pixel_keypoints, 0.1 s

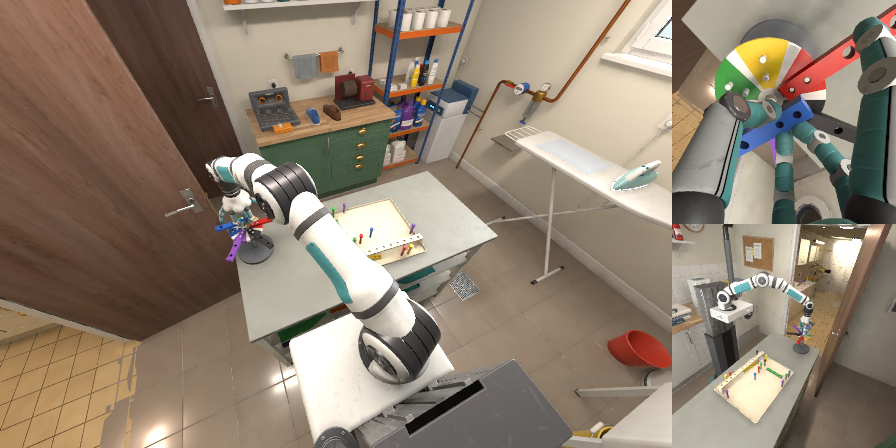R -371 -19 918, 0 63 78, 39 72 -58, 16, tips 0 -17 145, 89 -29 145, 9 13 145, -9 13 145, -88 -29 145. Base. Camera 933, 0 -63 -78

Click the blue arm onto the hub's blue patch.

R398461500408489496409495505t500531476i501500500m492474482r509472479l500500500 B503543500
